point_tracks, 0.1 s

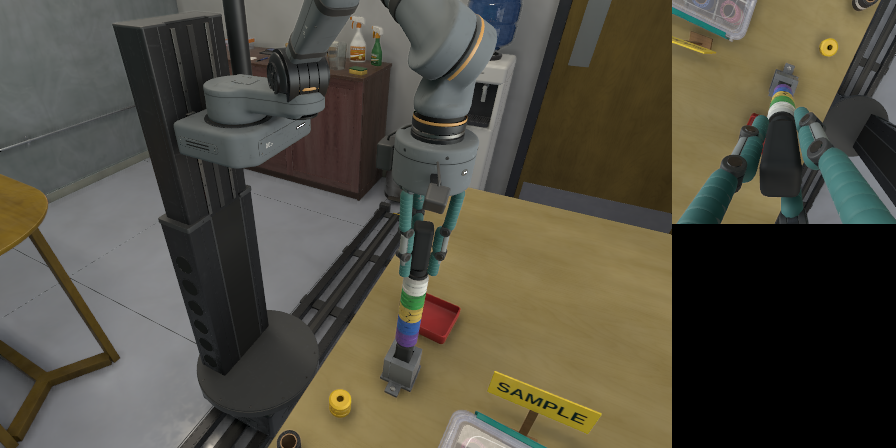R 121 56 591, -1 83 56, -83 31 -47, 33. Camera 654, 0 -82 -57
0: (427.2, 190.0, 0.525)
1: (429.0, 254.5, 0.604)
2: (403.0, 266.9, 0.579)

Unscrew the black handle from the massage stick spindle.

0: (427.2, 190.1, 0.525)
1: (426.5, 254.2, 0.604)
2: (405.7, 267.3, 0.578)
